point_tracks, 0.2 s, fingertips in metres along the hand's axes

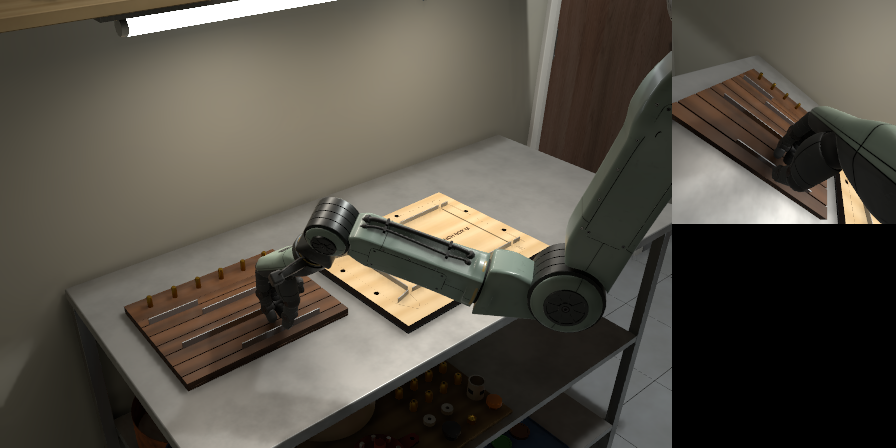R -95 160 1212, 1 86 50, -62 -39 68, 12, tips 19 41 149, 31 71 150, 8 72 150, -13 49 80. Camera 798, -1 -86 -50
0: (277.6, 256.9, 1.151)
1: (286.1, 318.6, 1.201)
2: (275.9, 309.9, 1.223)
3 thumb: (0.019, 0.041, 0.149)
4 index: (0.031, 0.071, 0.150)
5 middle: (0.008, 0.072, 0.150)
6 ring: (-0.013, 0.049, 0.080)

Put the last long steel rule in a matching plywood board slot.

0: (277.3, 262.4, 1.157)
1: (283.8, 322.0, 1.210)
2: (277.2, 316.3, 1.224)
3 thumb: (0.019, 0.048, 0.149)
4 index: (0.031, 0.064, 0.150)
5 middle: (0.008, 0.066, 0.150)
